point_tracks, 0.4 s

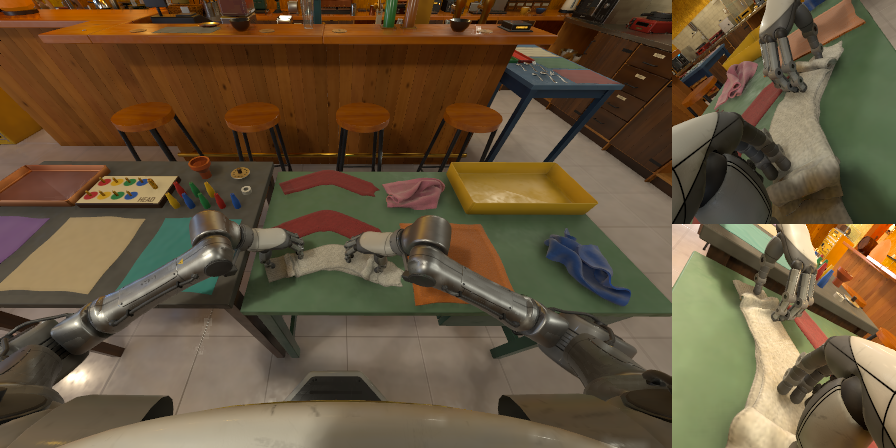R 80 116 654, -9 60 79, -88 -42 22, 69, tips 12 9 134, 25 94 135, 6 94 135, -12 94 132. L -150 107 664, 9 60 79, -89 41 -20, 67, tips 12 -11 134, 25 -94 135, 7 -93 135, -11 -94 131. Base. Head 0 50. Camera 1398, 0 -64 -77
0: (371.3, 240.7, 0.559)
1: (376.4, 269.9, 0.644)
2: (348.9, 256.0, 0.664)
3: (0.012, 0.009, 0.134)
4: (0.025, 0.094, 0.135)
5: (0.006, 0.094, 0.135)
6: (-0.012, 0.094, 0.132)
10: (271.4, 236.7, 0.569)
11: (270.5, 265.6, 0.655)
12: (297.9, 252.7, 0.673)
13: (0.012, -0.011, 0.134)
14: (0.025, -0.094, 0.135)
15: (0.007, -0.093, 0.135)
16: (-0.011, -0.094, 0.131)
base: (0.000, 0.000, 0.000)
head: (-0.002, 0.871)

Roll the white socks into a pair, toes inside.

0: (377.1, 243.5, 0.557)
1: (382.0, 272.8, 0.642)
2: (353.1, 258.1, 0.662)
3: (0.011, 0.005, 0.134)
4: (0.025, 0.093, 0.135)
6: (-0.011, 0.094, 0.132)
10: (266.2, 239.5, 0.567)
11: (265.2, 268.5, 0.652)
12: (294.3, 254.8, 0.671)
13: (0.011, -0.007, 0.134)
16: (-0.011, -0.095, 0.131)
